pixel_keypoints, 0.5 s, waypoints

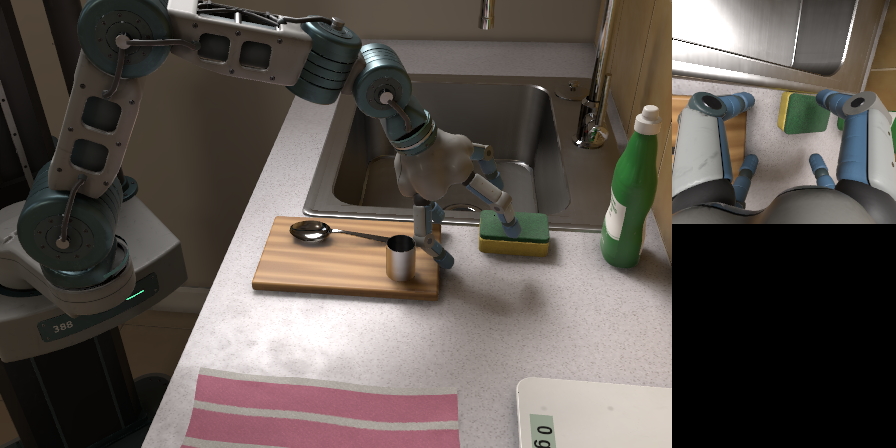R 187 -7 1030, 52 63 58, 64 15 -75, 112, tips 0 -63 157, 68 0 158, 0 68 158, -69 0 157. Camera 1549, -4 -82 -58

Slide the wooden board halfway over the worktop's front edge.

R601397522598476520678491523t500494500i501500500m500501500r499500500
